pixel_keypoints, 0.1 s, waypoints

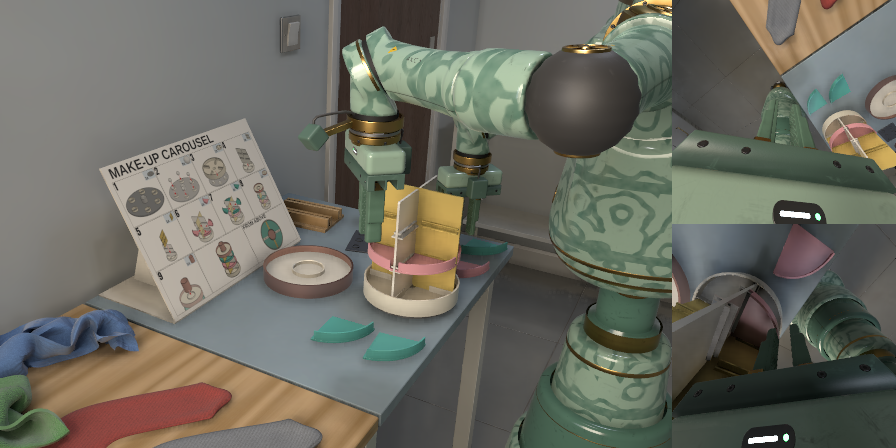R 244 8 1312, -3 91 40, 97 -7 25, 18. L 44 6 891, -2 92 40, -23 -40 89, 18. Base. Camera 1440, 3 -92 -40

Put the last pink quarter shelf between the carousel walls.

R643411503625501503645499504 L538372502529496500538513500 B500500500
